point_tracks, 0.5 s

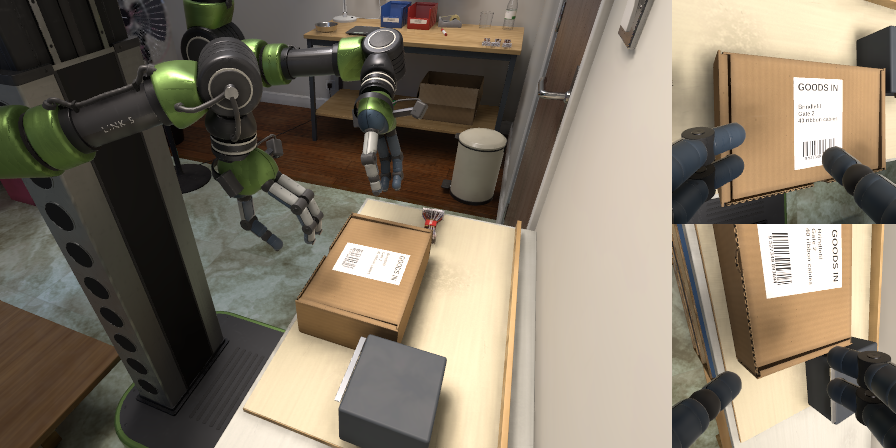R -65 17 607, 52 78 35, 77 -25 -58, 56, tips 0 -37 145, 12 36 147, -12 36 147. L 83 -70 711, 12 98 13, -45 17 -88, 50, tips 0 34 146, 12 -33 147, -12 -34 147. Base. Camera 1333, -2 -80 -60
0: (242.7, 167.7, 0.565)
1: (273.7, 240.5, 0.629)
2: (310.0, 228.5, 0.585)
3: (0.000, -0.037, 0.145)
4: (0.012, 0.036, 0.147)
5: (-0.012, 0.036, 0.147)
10: (375.4, 111.8, 0.695)
11: (375.3, 184.2, 0.680)
12: (389.3, 180.8, 0.742)
13: (0.000, 0.034, 0.146)
14: (0.012, -0.033, 0.147)
15: (-0.012, -0.034, 0.147)
base: (0.000, 0.000, 0.000)

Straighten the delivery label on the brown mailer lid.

0: (230.1, 165.7, 0.550)
1: (264.1, 241.2, 0.611)
2: (300.2, 227.9, 0.566)
5: (-0.012, 0.036, 0.146)
10: (371.5, 103.6, 0.710)
11: (374.5, 174.0, 0.695)
12: (389.1, 170.8, 0.756)
14: (0.012, -0.034, 0.146)
15: (-0.012, -0.034, 0.146)
